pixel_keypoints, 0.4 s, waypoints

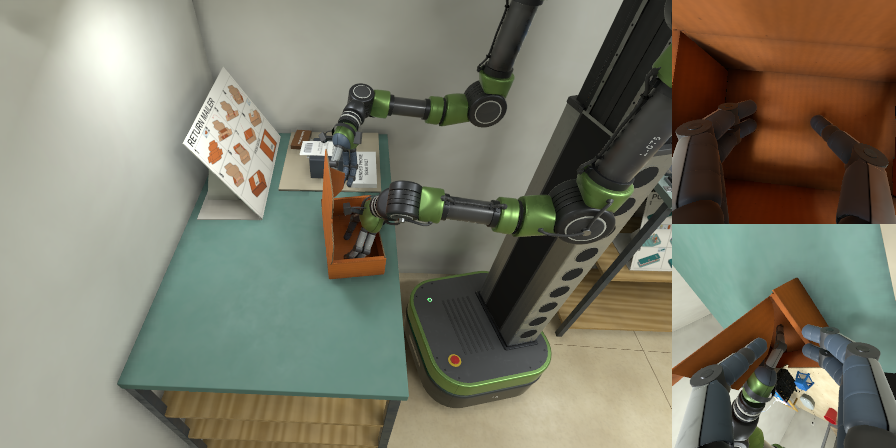R 15 -119 1037, -9 98 15, 46 -9 88, 39, tips 0 -28 145, 12 28 147, -12 28 147. L 37 57 997, -46 69 56, -11 -67 73, 59, tips 0 39 146, 12 -38 147, -12 -38 147. Base. Camera 1646, -2 -69 -73

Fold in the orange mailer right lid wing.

R511384463492449465499447478t500498500i500500500m500500500 L536488509511518512516553506t500507500i500500500m500501502
